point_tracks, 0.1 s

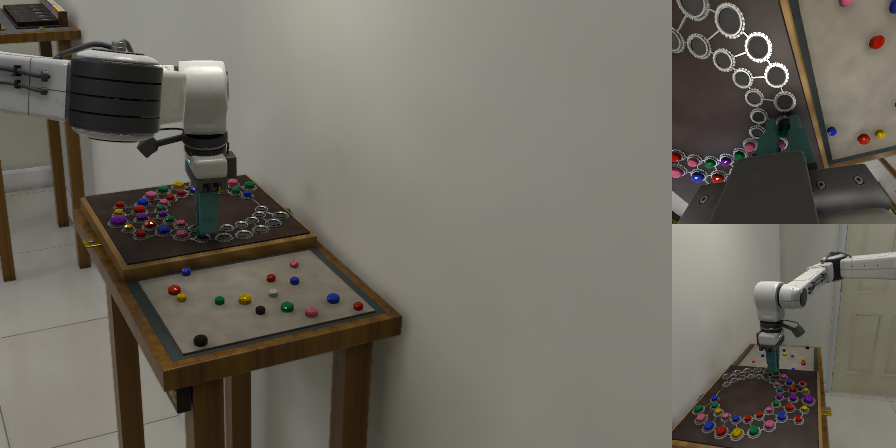R -207 -2 1356, -4 92 40, 33 39 -86, 17. Base. Camera 600, 4 -92 -40
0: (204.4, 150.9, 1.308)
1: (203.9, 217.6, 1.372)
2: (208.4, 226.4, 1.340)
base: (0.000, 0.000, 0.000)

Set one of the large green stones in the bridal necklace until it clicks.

0: (204.6, 152.4, 1.309)
1: (205.1, 220.9, 1.366)
2: (207.5, 225.7, 1.348)
